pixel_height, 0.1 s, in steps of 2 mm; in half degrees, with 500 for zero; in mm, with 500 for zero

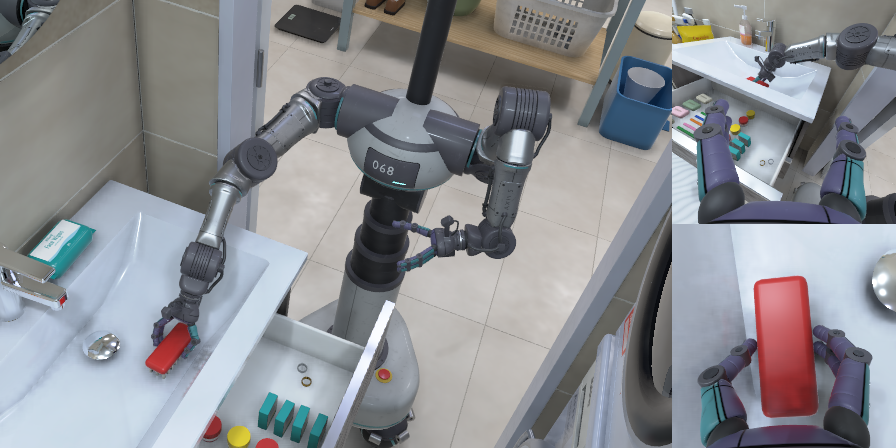R -164 1082 763, -24 83 -49, -90 0 44, 46, tips 0 -28 95, 8 29 97, -8 29 97. L 228 880 878, -98 22 -2, -4 -7 100, 83, tips 0 50 96, 8 -49 97, -8 -49 97. Camera 1881, 9 69 72, 99 -13 0

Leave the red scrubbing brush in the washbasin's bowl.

R171346399500500500509t500494500i500503500m500503500 L399244500
